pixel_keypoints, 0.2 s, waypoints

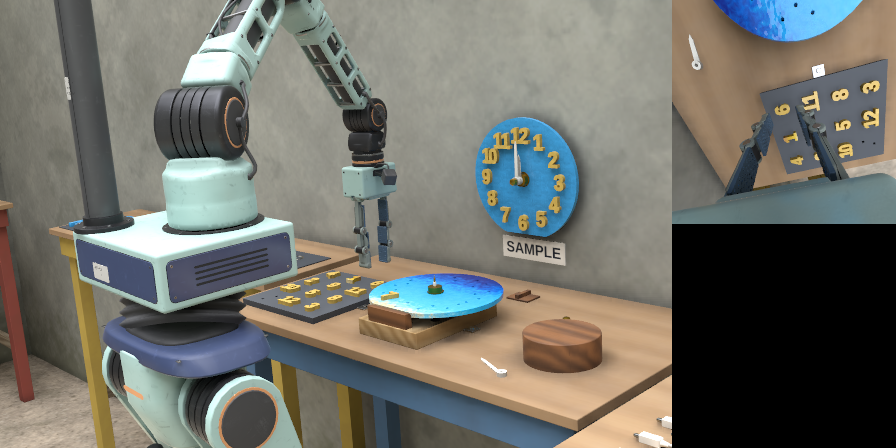R 78 61 1809, 8 98 20, -74 19 -64, 42. Base. Camera 535, -8 -97 -21

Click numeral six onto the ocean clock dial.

R534468504549550504527560504 B500500500
